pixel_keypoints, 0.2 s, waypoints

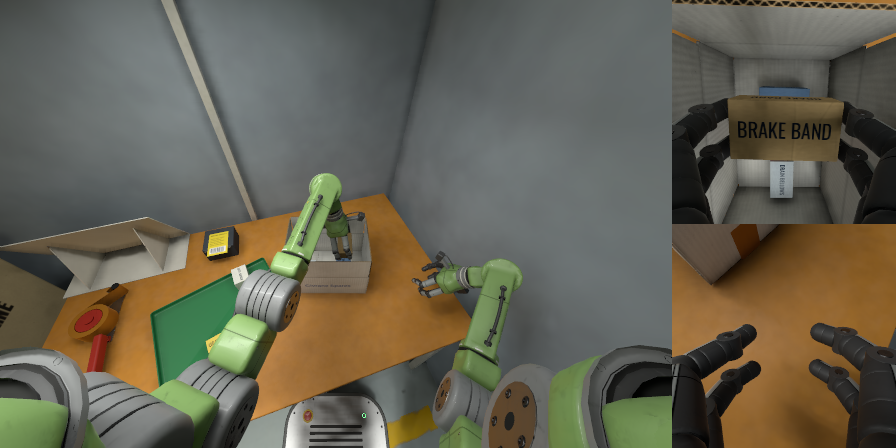R 299 188 765, -41 25 88, 71 -53 48, 45, tips 19 -30 146, 18 31 147, -18 31 147, -18 -30 147. L 27 71 779, 22 66 72, 0 74 -67, 84, tips 18 51 147, 18 -49 147, -18 -49 147, -18 50 146. Base. Head 0 48. Camera 812, 0 -67 -74

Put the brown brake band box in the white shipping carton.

R616579500580592497592571503i500501500m500500500r500499500 L498512553506557556505527539t500490500i500517499m500517500r500482500 B500500500
